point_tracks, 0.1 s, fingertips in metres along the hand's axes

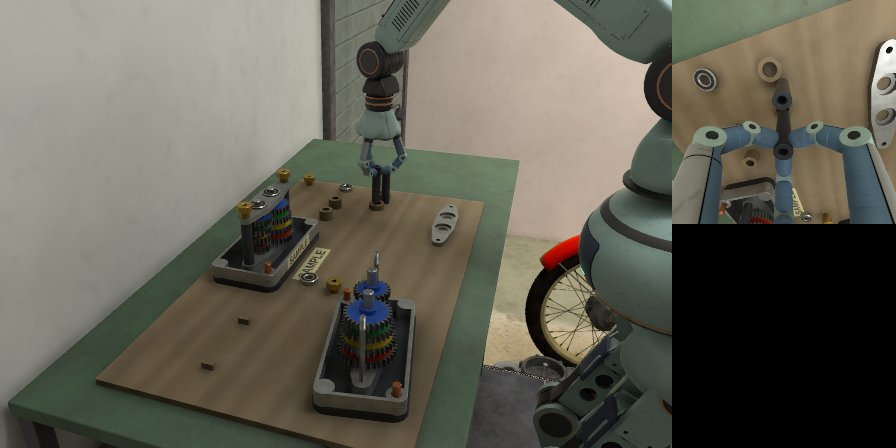R 91 -111 1310, 0 89 45, 41 41 -81, 14, tips 0 -15 132, 12 7 132, -13 7 132. Base. Camera 1353, -1 -89 -45
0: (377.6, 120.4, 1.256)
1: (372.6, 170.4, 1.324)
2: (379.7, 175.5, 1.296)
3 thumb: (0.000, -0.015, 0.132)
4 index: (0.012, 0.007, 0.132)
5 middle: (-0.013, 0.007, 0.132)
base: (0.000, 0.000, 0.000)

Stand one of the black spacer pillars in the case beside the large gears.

0: (377.6, 107.9, 1.219)
1: (373.8, 161.0, 1.281)
2: (378.4, 164.0, 1.264)
3 thumb: (0.000, -0.010, 0.129)
4 index: (0.004, 0.003, 0.127)
5 middle: (-0.005, 0.003, 0.126)
